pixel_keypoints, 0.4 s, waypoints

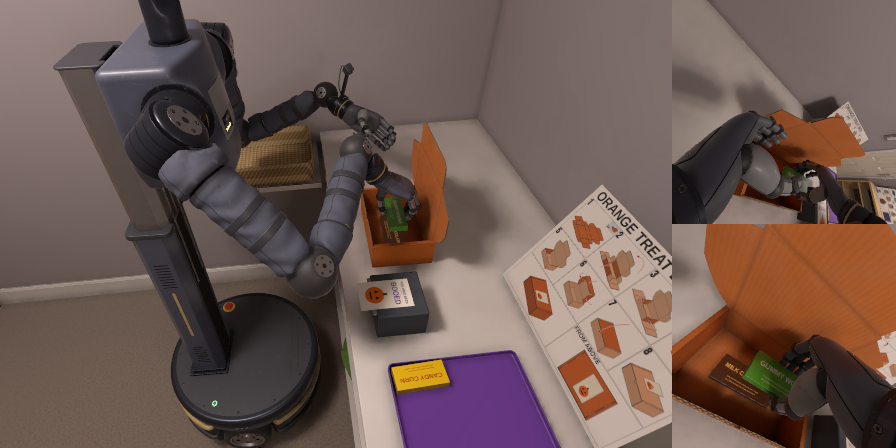R 153 -34 1067, 3 74 67, 100 -8 4, 41, tips 15 17 124, 21 73 125, 4 73 125, -12 73 122, -27 69 109. L 121 -240 1133, 28 71 -64, -87 -9 -48, 60, tips 15 -9 124, 21 -84 125, 4 -84 125, -12 -85 122, -28 -87 110. Base. Camera 1602, -3 -74 -67

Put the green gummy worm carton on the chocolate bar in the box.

R558439562548493558564491557t501513498i500494499m500496499r500499500l500500500 L529332500532364502554372498t500500500i500500500m500500500r500500500l500500500 B500500500
